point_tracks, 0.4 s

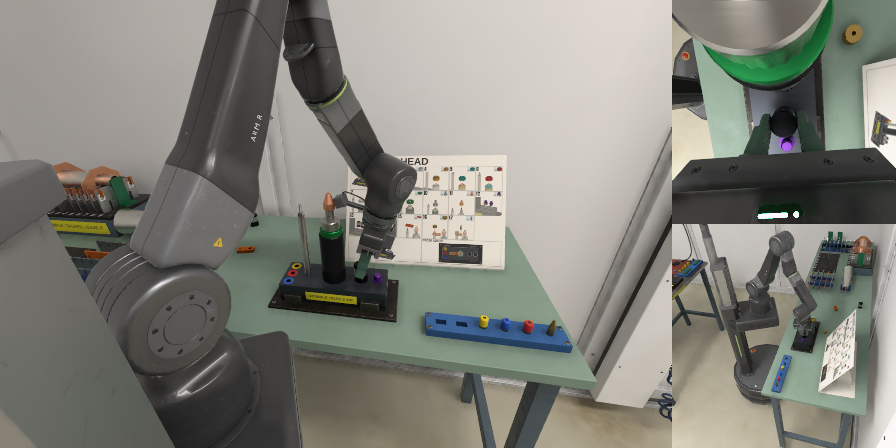R 58 100 699, -22 83 51, 22 -47 86, 31. Base. Camera 504, -6 -88 -46
0: (375.4, 222.8, 0.638)
1: (358.9, 273.3, 0.677)
2: (362.2, 260.2, 0.721)
base: (0.000, 0.000, 0.000)

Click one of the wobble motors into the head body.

0: (375.7, 222.2, 0.637)
1: (358.6, 274.9, 0.670)
2: (362.9, 258.0, 0.726)
